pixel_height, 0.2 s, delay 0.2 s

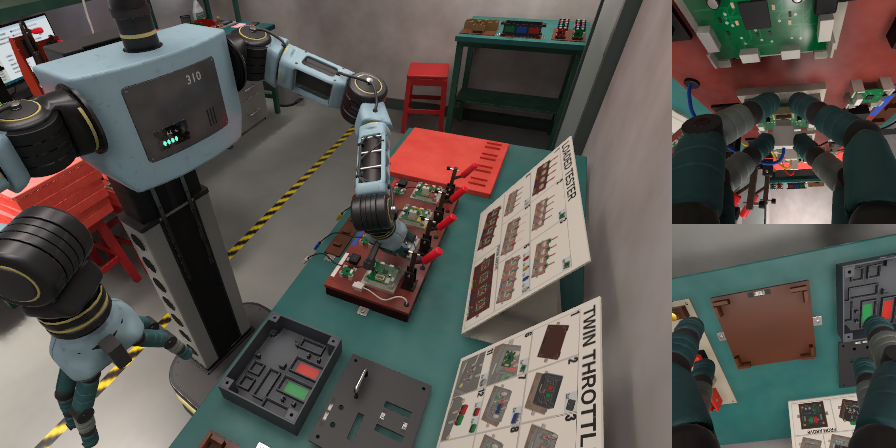R -276 449 249, 0 100 0, 59 0 81, 112, tips 19 -66 131, 19 66 131, -19 66 131, -19 -66 131. L 105 628 679, 28 82 50, -85 -4 53, 5, tips 19 11 131, 19 -11 131, -19 -14 132, -19 14 132. Base. Camera 707, -3 64 77, 100 5 0

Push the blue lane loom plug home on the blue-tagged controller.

R131382258 L394243077501490495501t500500500i500500500m500523490r500478489 B500500500
